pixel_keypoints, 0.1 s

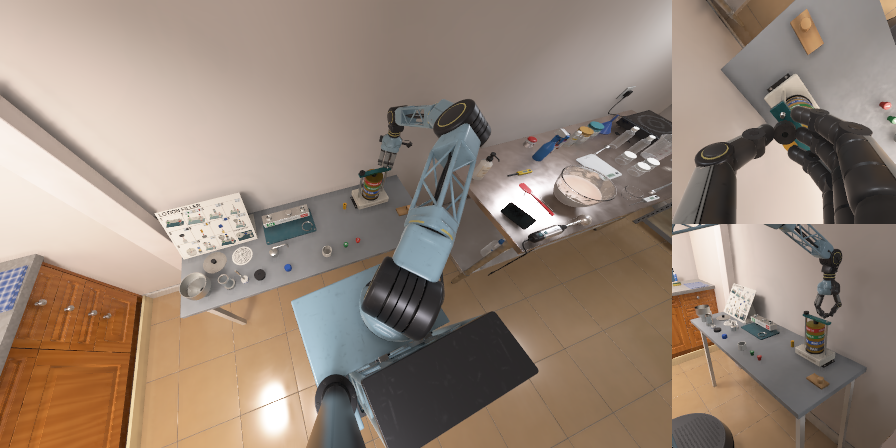R 288 -355 1270, 0 52 86, -35 80 -49, 26, tips 0 -24 176, 30 17 177, 0 25 178, -30 17 177. Camera 1202, 0 -52 -85

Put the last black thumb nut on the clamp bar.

R554379500550402497548408504t500506499i500500500m500491497r500500500
